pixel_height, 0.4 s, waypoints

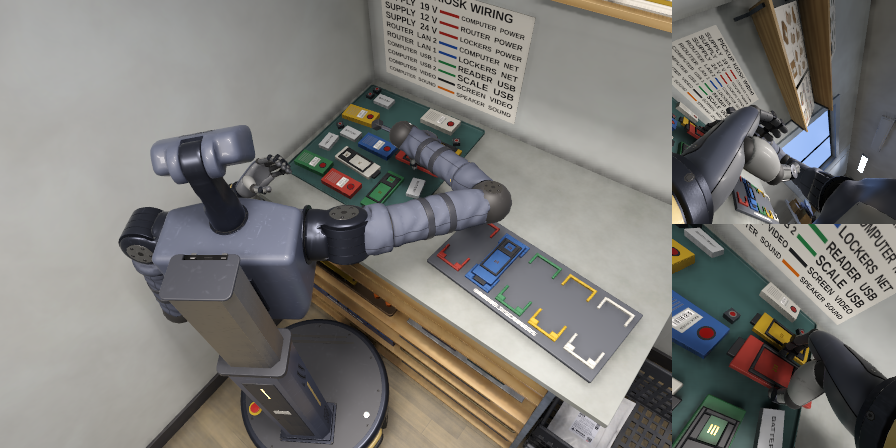R 98 1104 1016, 0 100 0, 63 0 78, 52, tips 15 13 125, 24 80 126, 7 80 125, -10 41 57, -22 41 52. L -285 873 792, 72 -38 -59, -48 34 -81, 52, tips 15 -14 124, 21 -80 125, 4 -80 125, -12 -81 122, -27 -83 109. Base. Camera 1154, -12 80 58, 99 15 0

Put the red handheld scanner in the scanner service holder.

R441152094499473501485t503535491i498481497m499482495r500502498l500501499 L272176281t500501500i500500500m500500500r500500500l499499501 B500500500
